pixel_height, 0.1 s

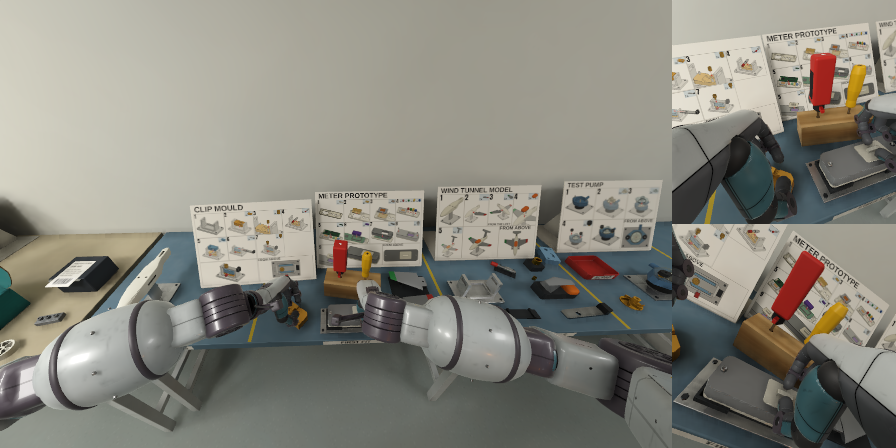R 86 639 388, 0 100 10, 7 -10 99, 4, tips 24 41 133, 26 76 136, 9 55 78. L -112 600 370, 43 90 2, 4 0 -100, 12, tips 24 -35 133, 26 -81 136, 9 -54 93. Base. Camera 688, 0 61 79, 100 0 0

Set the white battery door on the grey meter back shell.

R363307068504498502502t500498501i500500500m500500502 L297308088500500500501t500500500i500499500m499500500 B500500500
